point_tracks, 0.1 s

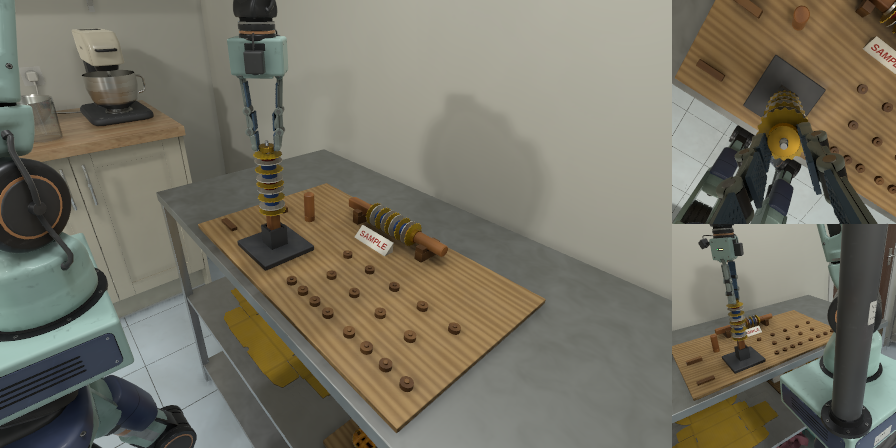R -139 -170 761, -1 86 50, 100 2 -2, 31. Base. Camera 510, 1 -86 -50
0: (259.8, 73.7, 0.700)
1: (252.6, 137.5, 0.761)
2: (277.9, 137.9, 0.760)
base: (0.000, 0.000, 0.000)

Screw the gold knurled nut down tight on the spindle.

0: (259.8, 74.2, 0.701)
1: (254.6, 137.8, 0.763)
2: (276.0, 138.4, 0.760)
